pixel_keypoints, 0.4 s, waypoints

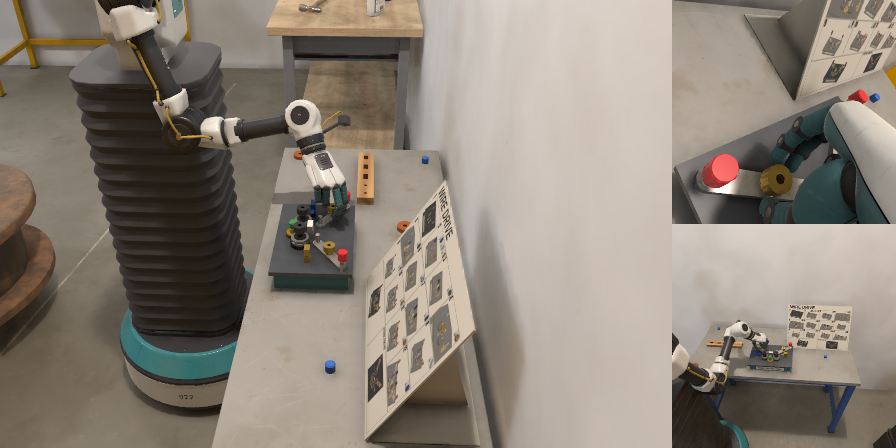R -9 -40 1479, 0 82 57, 51 49 -71, 30, tips 15 24 125, 24 69 126, 6 69 125, -10 40 63, -21 40 58. Base. Camera 1696, 0 -82 -57

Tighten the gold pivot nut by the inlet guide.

R495407499487472489505474510t500500500i500499500m500500500r500500503l500500501 B500500500
